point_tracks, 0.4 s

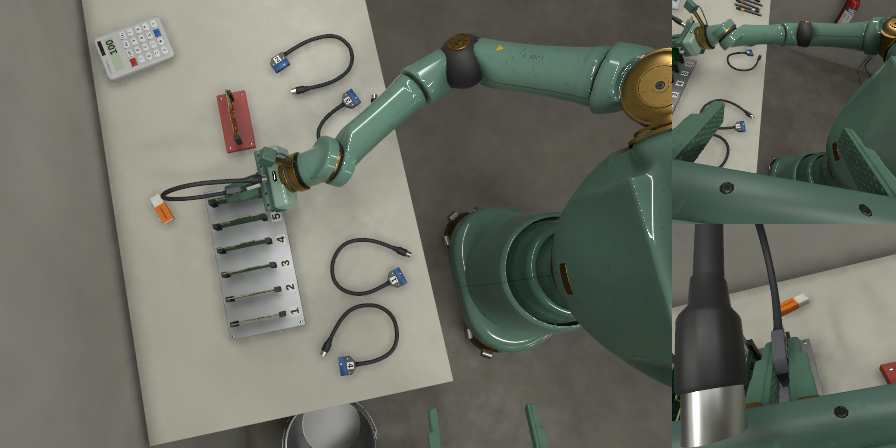R -193 -58 966, -89 24 39, -21 -97 13, 10. L 184 243 644, -1 -81 59, 99 -9 -12, 110. Camera 1028, -1 -13 -99
0: (286.9, 174.8, 0.919)
1: (234.0, 200.0, 0.964)
2: (231.1, 184.7, 0.968)
10: (499.7, 527.0, 0.574)
11: (534.7, 414.0, 0.636)
12: (428.9, 419.0, 0.652)

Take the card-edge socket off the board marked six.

0: (288.4, 174.2, 0.917)
1: (234.0, 196.9, 0.960)
2: (232.0, 186.6, 0.962)
10: (500.6, 527.0, 0.573)
11: (535.3, 413.9, 0.636)
12: (429.6, 418.9, 0.651)
